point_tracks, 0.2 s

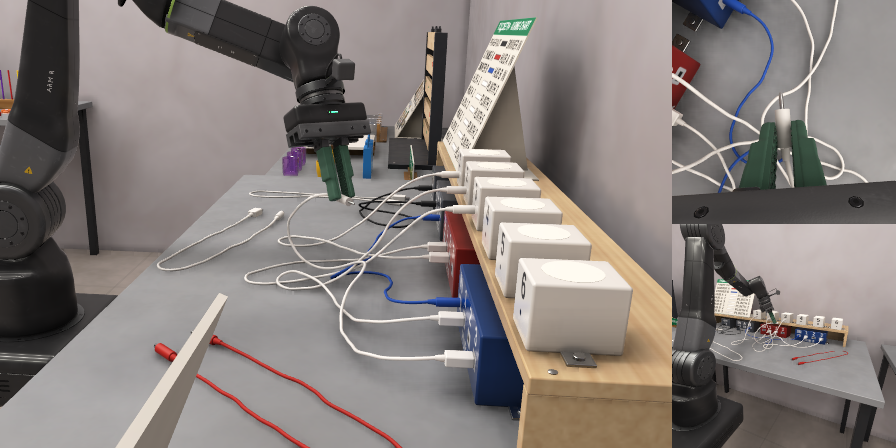R 7 -46 910, 20 97 -11, -87 13 -48, 11. Base. Camera 362, 1 -96 -28
0: (322.7, 107.7, 0.923)
1: (349.3, 188.8, 0.918)
2: (330.1, 191.1, 0.903)
base: (0.000, 0.000, 0.000)

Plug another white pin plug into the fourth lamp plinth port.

0: (338.3, 108.5, 0.877)
1: (372.0, 191.9, 0.883)
2: (358.5, 195.3, 0.864)
